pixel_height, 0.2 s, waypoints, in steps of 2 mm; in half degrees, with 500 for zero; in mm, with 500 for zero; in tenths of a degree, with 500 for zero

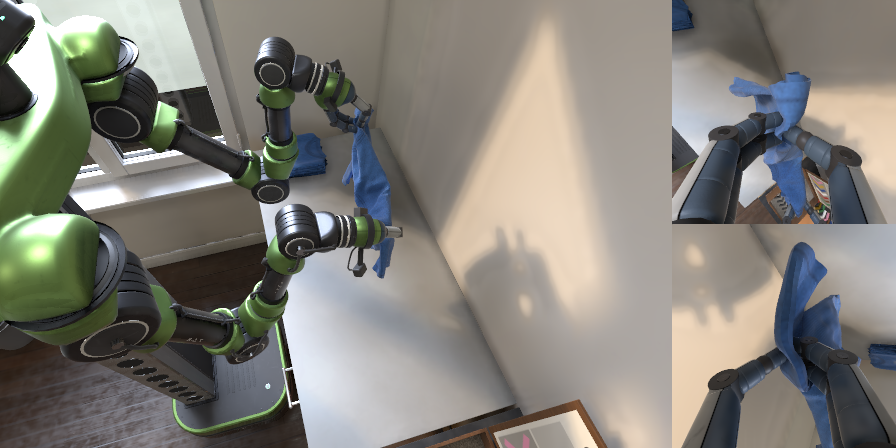R 114 680 430, 54 73 43, -84 47 26, 0, tips 0 -5 141, 12 6 144, -12 7 144. L 53 590 676, 48 86 13, 86 -45 -23, 0, tips 0 7 142, 12 -8 145, -12 -7 144. Base. Camera 1925, 0 83 56, 100 -1 0

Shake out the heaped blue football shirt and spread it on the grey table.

R389232632487498502500t500513493i500490496m500488495 L355125664499499501500t500487494i500513494m500511495 B500500500
